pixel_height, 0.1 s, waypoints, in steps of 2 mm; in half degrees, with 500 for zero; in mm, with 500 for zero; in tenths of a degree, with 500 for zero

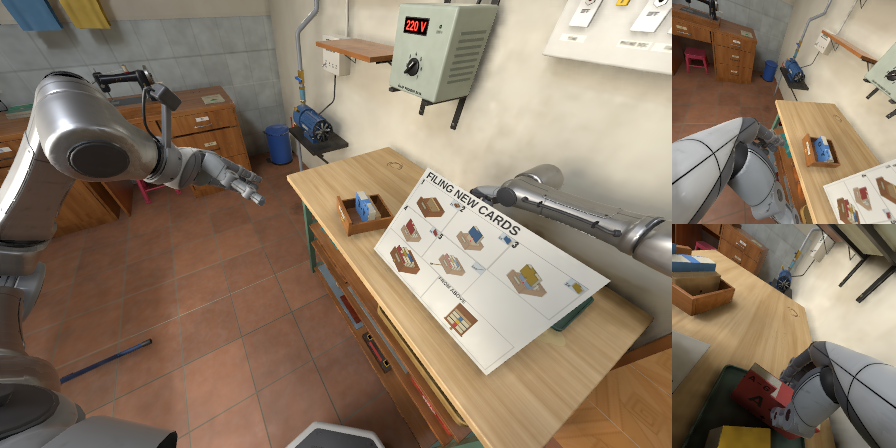R 456 542 600, 0 100 0, -22 0 97, 24, tips 15 30 134, 24 71 135, 6 71 135, -12 70 131. L -155 275 388, 78 62 10, 38 -34 -86, 104, tips 9 10 133, 25 -112 135, 6 -113 135, -11 -113 131. Base. Camera 1395, 0 69 72, 100 0 0

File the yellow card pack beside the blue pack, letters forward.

R469215426500515500486t501515496i499492498m500496499r500498499 L255187560500500500500 B500500500
